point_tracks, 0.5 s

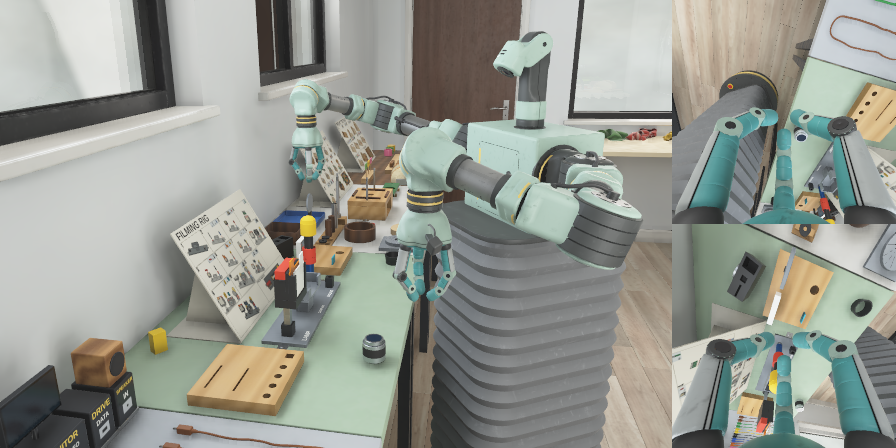R -83 -144 1742, 2 96 29, 92 9 -38, 26, tips 0 -21 146, 17 10 146, -18 11 147. L 149 116 1004, 2 95 30, -85 17 -50, 18, tips 0 17 146, 15 -8 146, -15 -8 146. Base. Camera 670, -2 -95 -30
0: (306.0, 135.5, 1.707)
1: (300.8, 174.9, 1.750)
2: (314.4, 175.8, 1.733)
3: (0.000, -0.021, 0.146)
4: (0.017, 0.010, 0.146)
5: (-0.018, 0.011, 0.147)
10: (423.0, 224.0, 0.968)
11: (412.4, 292.4, 0.995)
12: (429.3, 287.4, 1.014)
13: (0.000, 0.017, 0.146)
14: (0.015, -0.008, 0.146)
15: (-0.015, -0.008, 0.146)
base: (0.000, 0.000, 0.000)

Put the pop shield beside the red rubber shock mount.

0: (307.3, 146.5, 1.793)
1: (301.4, 184.0, 1.834)
2: (316.1, 184.4, 1.824)
3: (0.000, -0.022, 0.146)
4: (0.019, 0.011, 0.147)
5: (-0.019, 0.011, 0.147)
10: (422.9, 224.0, 0.968)
11: (412.4, 292.4, 0.995)
12: (429.1, 287.4, 1.014)
